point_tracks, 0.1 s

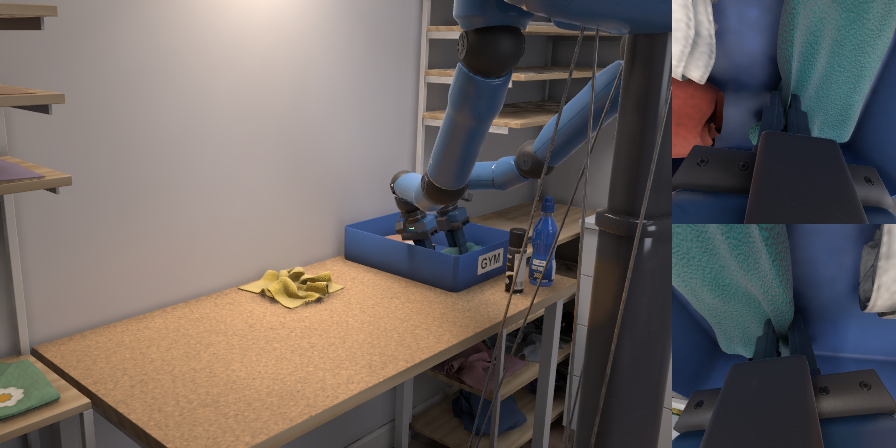R 355 75 1984, 32 92 22, -69 7 72, 15. L 252 101 1883, 31 93 21, 69 -7 -72, 8. Base. Camera 615, 1 -97 -26
0: (446.8, 210.4, 1.958)
1: (463.7, 248.9, 1.972)
2: (453.6, 249.4, 1.997)
10: (415.0, 219.3, 1.858)
11: (431.8, 260.0, 1.873)
12: (423.7, 260.3, 1.893)
base: (0.000, 0.000, 0.000)

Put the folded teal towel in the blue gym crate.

0: (445.9, 209.9, 1.961)
1: (464.3, 248.3, 1.971)
2: (451.0, 248.9, 2.004)
10: (414.2, 218.4, 1.860)
11: (435.5, 259.0, 1.865)
12: (418.0, 259.5, 1.908)
